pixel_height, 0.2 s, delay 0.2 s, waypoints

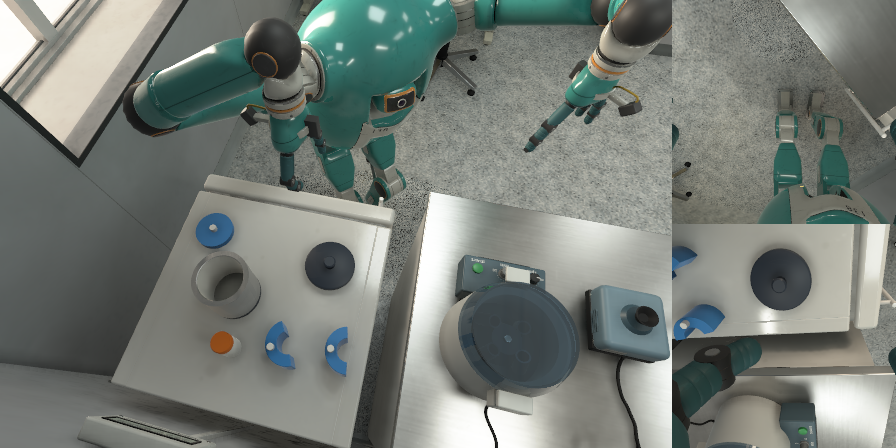R -77 550 370, 5 99 -14, 30 12 95, 94, tips 0 -22 144, 12 104 128, -12 74 147. L 425 586 492, 0 100 0, -85 0 -52, 126, tips 0 75 145, 12 -74 147, -12 -74 147. Base. Camera 878, -3 90 44, 100 3 0

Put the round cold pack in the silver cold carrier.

R272198251493455504499t500500500i500501500m500500500 L558128293500500500500 B500500500
